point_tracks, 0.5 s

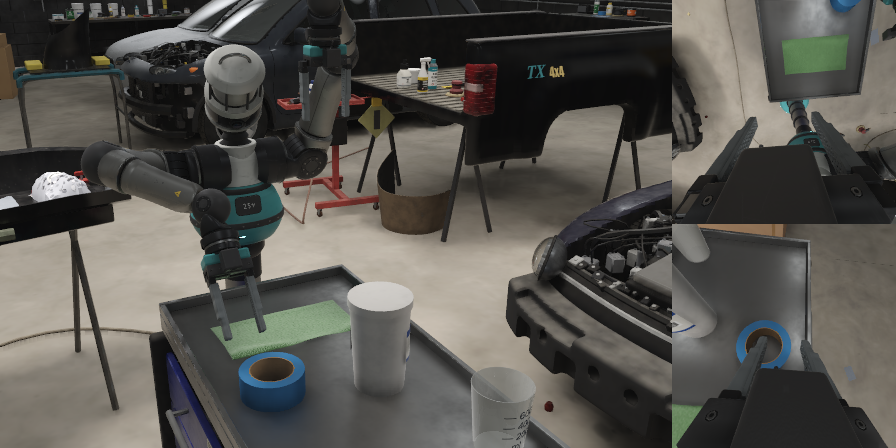R -157 179 1185, 30 91 -28, -90 17 -41, 49. L -21 -232 1447, 1 94 35, -90 17 -41, 80. Camera 1828, -1 -93 -36
0: (225.6, 262.7, 1.219)
1: (262.3, 323.4, 1.200)
2: (223.9, 332.7, 1.171)
10: (324.1, 53.0, 1.404)
11: (303.0, 114.2, 1.426)
12: (346.2, 109.4, 1.467)

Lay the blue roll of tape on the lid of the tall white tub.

0: (227.5, 280.6, 1.207)
1: (265.3, 341.4, 1.181)
2: (226.2, 351.0, 1.153)
10: (324.1, 53.0, 1.404)
11: (303.1, 114.2, 1.426)
12: (346.3, 109.4, 1.467)
